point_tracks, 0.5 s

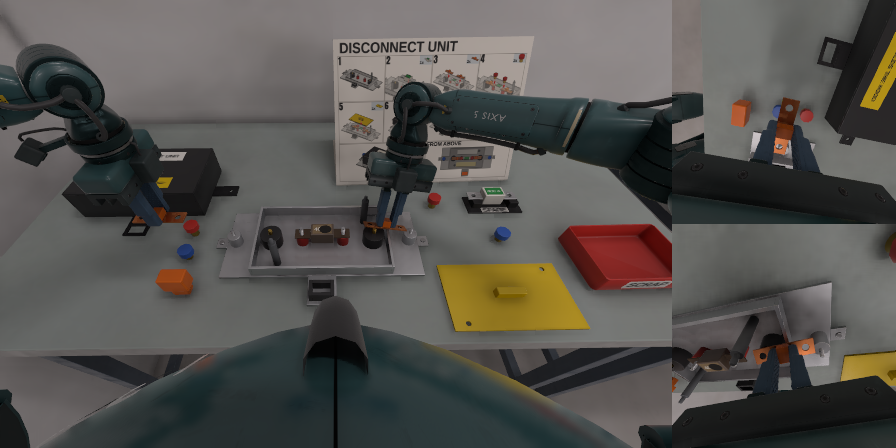R 98 -9 543, -15 85 50, 99 10 11, 15. L -296 -19 463, 0 64 77, -1 -77 64, 21. Base. Head 0 50. Camera 457, 0 -64 -77
0: (402.3, 158.2, 0.484)
1: (377.0, 217.5, 0.541)
2: (394.4, 219.4, 0.545)
10: (110.9, 149.9, 0.372)
11: (160.1, 202.4, 0.477)
12: (150.1, 220.8, 0.450)
base: (0.000, 0.000, 0.000)
head: (-0.001, 0.873)

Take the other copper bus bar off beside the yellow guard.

0: (405.7, 143.3, 0.461)
1: (380.6, 207.1, 0.519)
2: (395.3, 208.7, 0.522)
10: (110.8, 149.8, 0.371)
11: (159.1, 204.2, 0.474)
12: (151.2, 218.6, 0.453)
